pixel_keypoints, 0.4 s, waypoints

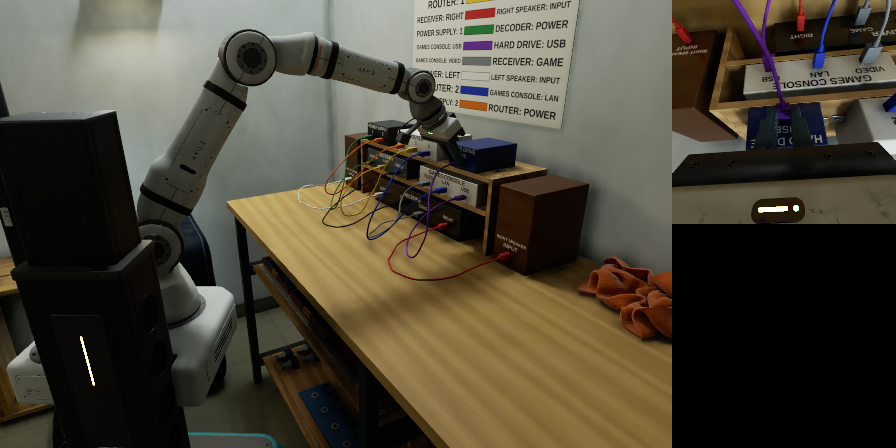R 295 -160 1131, 54 65 53, -44 -31 84, 15. Base. Camera 491, -3 -93 -36

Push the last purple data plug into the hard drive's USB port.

R597346499624405493611399504
